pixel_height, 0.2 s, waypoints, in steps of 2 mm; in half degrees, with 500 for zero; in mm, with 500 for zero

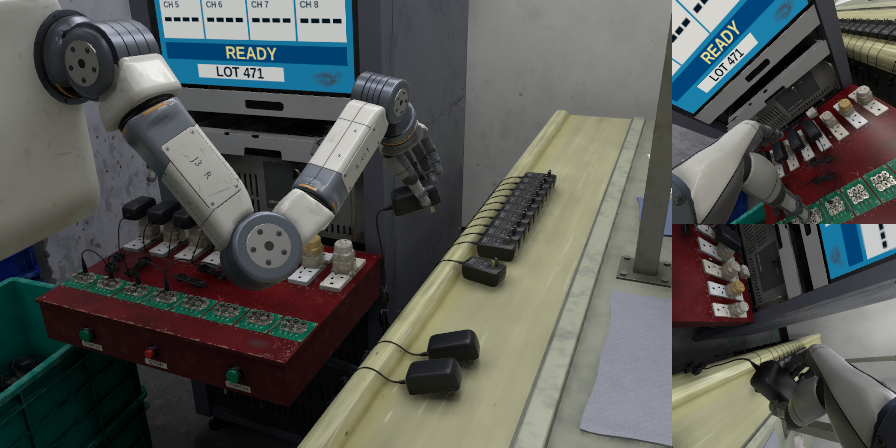R 113 377 959, 46 89 5, -11 0 99, 34, tips 16 24 124, 20 73 126, 4 72 125, -13 69 122, -28 67 110. L -311 371 1139, 0 100 0, -43 0 -90, 96, tips 15 12 123, 21 -106 124, 4 -106 125, -13 -107 122, -28 -104 102. Camera 1287, -2 40 92, 100 5 0

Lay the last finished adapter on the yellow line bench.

R435224431500514499485t501540483i500474492m501487496r501494498l500500500 L172164458
